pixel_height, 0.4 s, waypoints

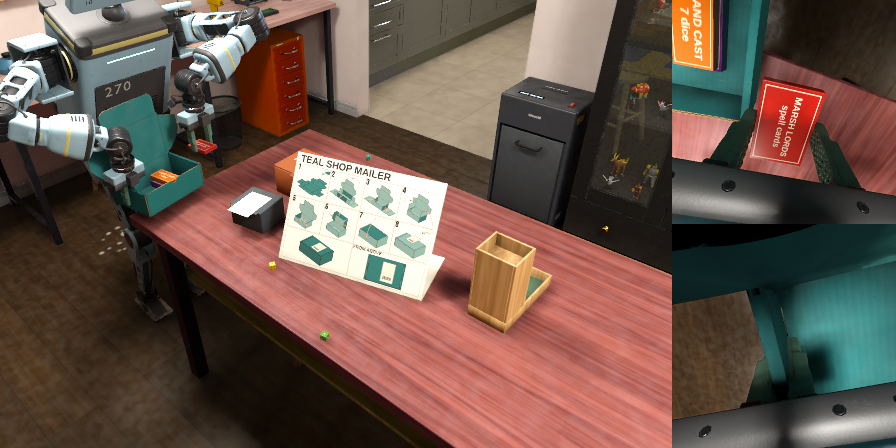R -671 944 1490, -12 99 8, 57 0 82, 9. L -465 852 1670, 1 100 0, 59 -1 80, 54. Base. Camera 1006, -2 58 82, 100 3 0

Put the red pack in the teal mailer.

R129199062501500500491 L163156148499496501499 B500500500
